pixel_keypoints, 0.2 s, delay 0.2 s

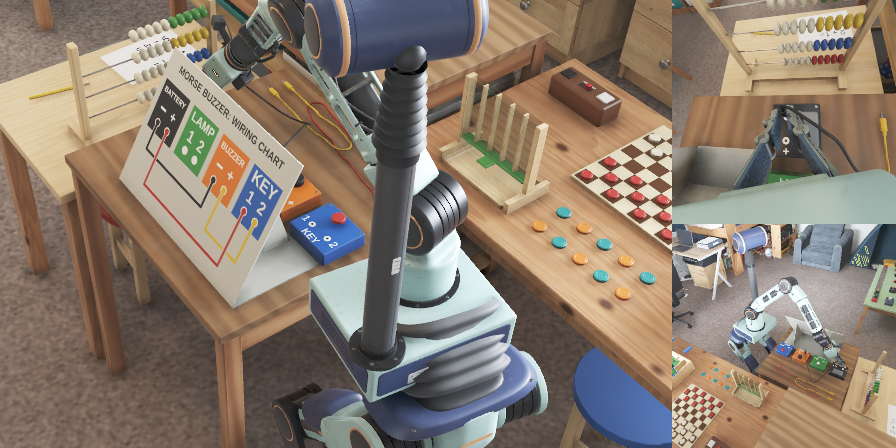R -282 -276 2137, -51 27 82, 62 -54 57, 11. Base. Camera 2110, 4 -72 -69

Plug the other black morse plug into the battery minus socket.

R389267500362304501368298498 B500500500
